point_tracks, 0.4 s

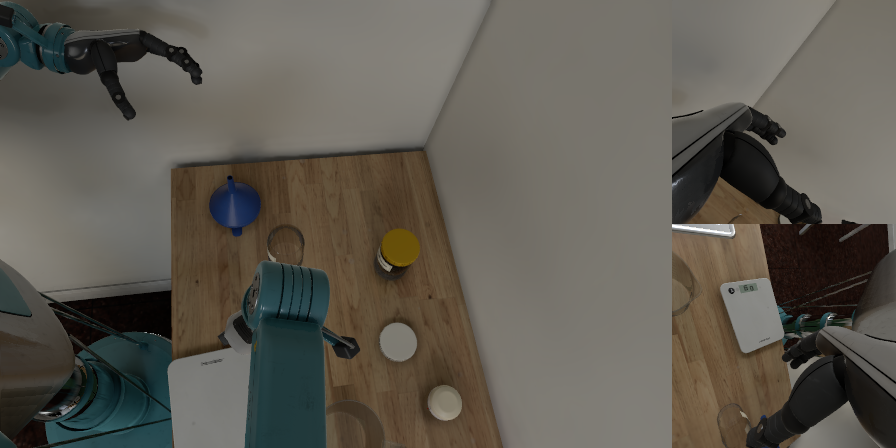R -89 124 684, 16 -11 98, -79 58 20, 91, tips 15 -6 124, 21 100 125, 4 100 125. L -237 -181 652, 67 73 -11, -71 60 -38, 91, tips 15 6 124, 21 -100 126, 4 -100 125. Camera 993, 10 -42 -90
0: (242.6, 339.8, 0.566)
1: (302.4, 288.5, 0.673)
2: (242.7, 331.2, 0.694)
3: (0.015, -0.006, 0.124)
4: (0.021, 0.100, 0.125)
5: (0.004, 0.100, 0.125)
10: (105.1, 28.8, 0.666)
11: (124.3, 110.3, 0.631)
12: (193.7, 69.8, 0.673)
13: (0.015, 0.006, 0.124)
14: (0.021, -0.100, 0.126)
15: (0.004, -0.100, 0.125)

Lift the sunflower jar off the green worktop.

0: (279.8, 298.3, 0.568)
1: (349.8, 268.0, 0.665)
2: (277.5, 238.3, 0.681)
4: (0.021, 0.099, 0.126)
10: (105.2, 28.9, 0.666)
11: (124.4, 110.4, 0.632)
12: (193.8, 69.9, 0.674)
